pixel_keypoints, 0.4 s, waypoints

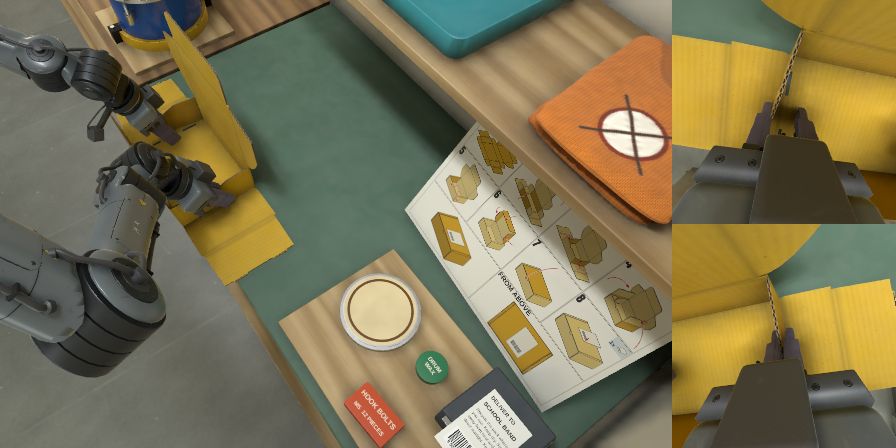R -216 -52 972, 44 16 89, 56 72 -40, 6. L -354 -195 1059, 29 30 91, 57 71 -41, 34. Base. Camera 1638, -1 -50 -87

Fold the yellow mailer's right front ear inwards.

R341450510383465507387476510 L309324474355379474342350478 B500500500
